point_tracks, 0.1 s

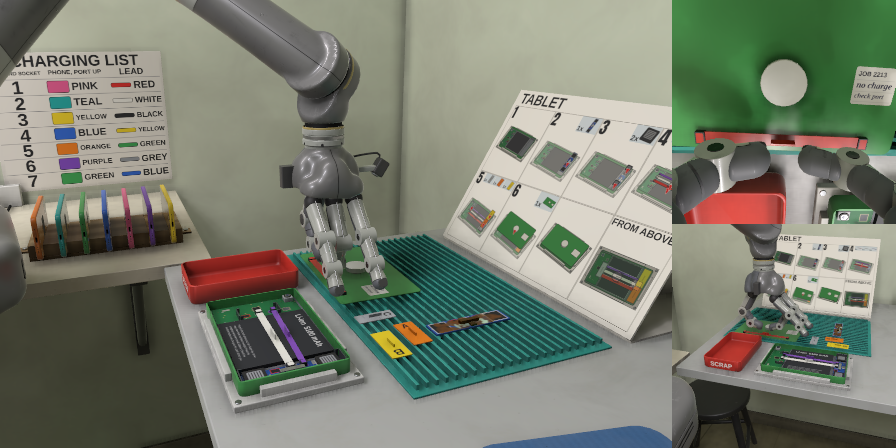R -15 57 851, 1 96 28, 36 26 -90, 19, tips 0 -22 158, 30 125 157, 0 20 160, -30 124 157. Camera 1152, 0 -95 -31
0: (323.5, 183.0, 0.817)
1: (320.7, 257.1, 0.869)
2: (329.6, 265.3, 0.834)
3: (0.000, -0.022, 0.158)
4: (0.030, 0.125, 0.157)
5: (0.000, 0.020, 0.160)
6: (-0.030, 0.124, 0.157)

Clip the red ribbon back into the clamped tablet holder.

0: (323.4, 189.7, 0.820)
1: (320.8, 263.2, 0.871)
2: (329.7, 271.7, 0.836)
6: (-0.030, 0.124, 0.156)
